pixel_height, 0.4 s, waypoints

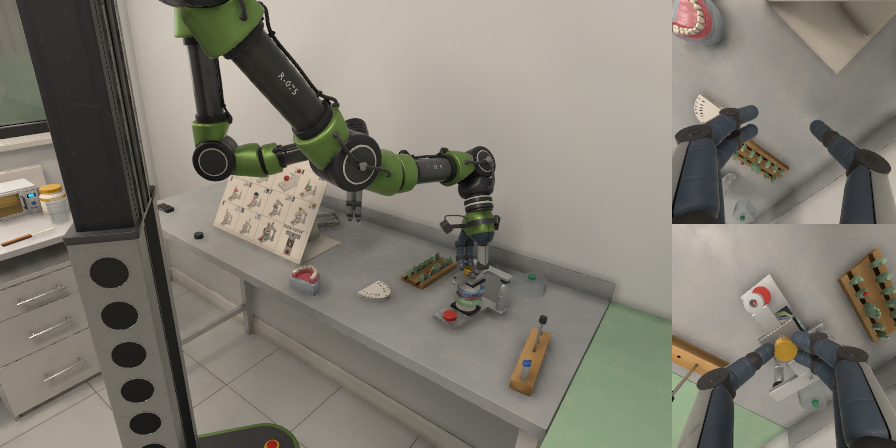R 312 512 886, -1 100 8, -18 -8 98, 17, tips 0 -18 145, 12 16 146, -12 17 146. L 55 478 1148, 0 100 0, 10 0 99, 56, tips 0 37 146, 12 -36 146, -12 -36 147. Base. Camera 639, 0 41 91, 100 0 0

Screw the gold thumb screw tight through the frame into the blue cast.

R468267127500614501485t500508498i500495498m500494498 L354210162500500500501t500500500i500499500m500500500 B500501500
